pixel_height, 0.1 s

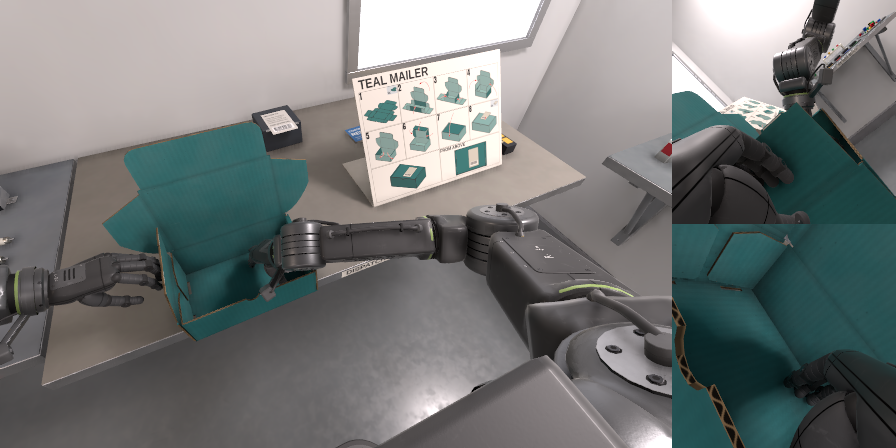R -138 557 343, -2 100 2, -78 -3 63, 81, tips 14 -11 102, 18 89 104, 3 89 105, -11 90 103, -23 88 86. L -315 458 247, 39 89 22, -77 45 -45, 30, tips 14 -27 104, 17 -66 107, 3 -73 105, -11 -81 103, -23 -81 89. Base. Camera 570, 0 75 66, 100 0 0

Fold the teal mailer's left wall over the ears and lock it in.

R270278002499500499491t503504501i500500500m501494502r500500500l500500500 L166288102496501506517t499520500i500495498m500502500r500510500l500507502 B500500500
